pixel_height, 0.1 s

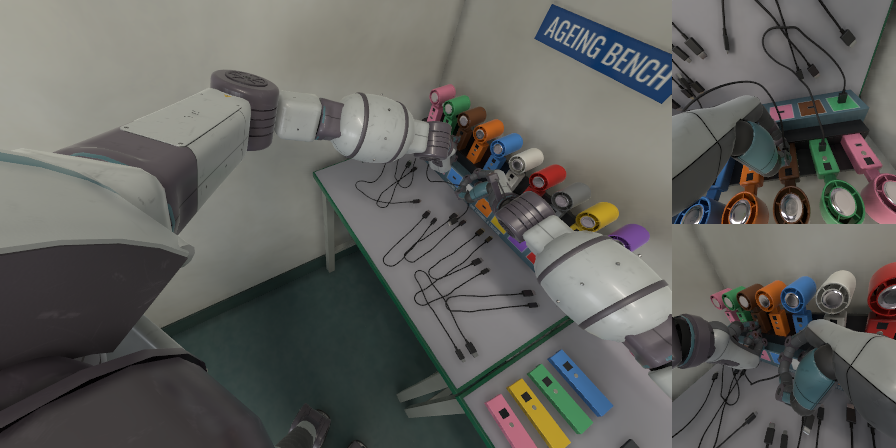R 364 635 564, -48 71 52, 73 0 68, 0, tips 25 46 133, 32 61 135, 9 56 79. L 374 610 728, 66 9 75, -7 -98 18, 0, tips 21 -50 151, 25 -70 154, 9 -56 79. Base. Camera 743, 0 82 57, 100 0 0

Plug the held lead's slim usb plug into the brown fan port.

R461187107500500500500t501509495i497493494m500500500 L454142133500500500500t505471487i506531485m500500500 B500500500
